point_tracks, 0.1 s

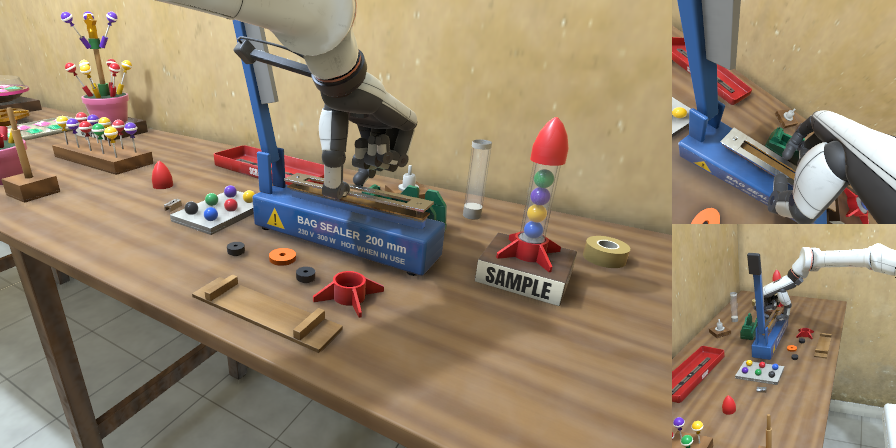R 27 -49 706, -2 89 45, 55 -36 75, 16, tips 24 39 155, 26 89 157, 9 63 92, -14 60 82, -29 54 77. Base. Camera 344, 0 -91 -42
0: (356.1, 111.6, 0.652)
1: (346.3, 194.6, 0.693)
2: (358.7, 187.3, 0.720)
3: (0.024, 0.039, 0.155)
4: (0.026, 0.089, 0.157)
5: (0.009, 0.063, 0.092)
6: (-0.014, 0.060, 0.082)
7: (-0.029, 0.054, 0.077)
base: (0.000, 0.000, 0.000)

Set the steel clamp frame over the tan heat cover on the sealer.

0: (355.9, 115.2, 0.654)
1: (348.8, 196.2, 0.701)
2: (356.1, 191.8, 0.716)
3: (0.025, 0.053, 0.150)
4: (0.027, 0.077, 0.151)
5: (0.009, 0.063, 0.091)
6: (-0.014, 0.061, 0.081)
